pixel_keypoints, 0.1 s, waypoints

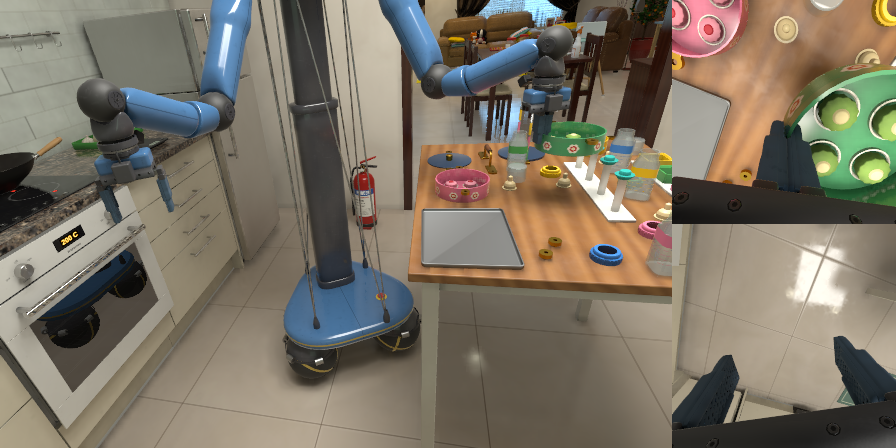R -401 -29 803, 10 87 48, 95 -23 21, 94. L 528 -222 994, 11 88 47, 99 -11 -2, 4. Base. Camera 519, -10 -87 -48

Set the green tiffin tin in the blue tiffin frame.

R287396500 L712269515713341507708343504 B500500500
